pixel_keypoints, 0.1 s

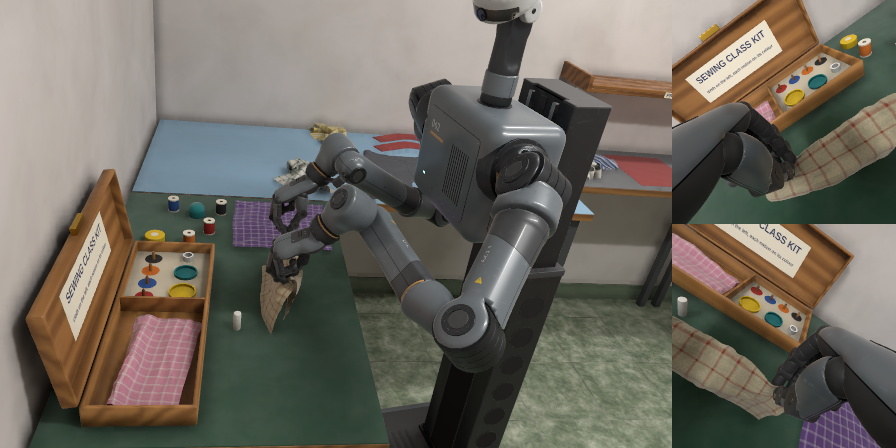R -114 12 1401, -10 92 39, -99 -6 -12, 0, tips 17 43 121, 24 56 124, 6 54 122, -14 43 57. L -100 107 1234, -13 81 58, 99 6 13, 0, tips 18 -44 121, 24 -55 124, 6 -55 123, -14 -43 56. Camera 1625, 12 -87 -48

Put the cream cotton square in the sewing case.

R452429484453501486444501486t502512495i499492497m500497499r500500500 L454500483454570483445570483t500497499i500502500m500501500r500500500
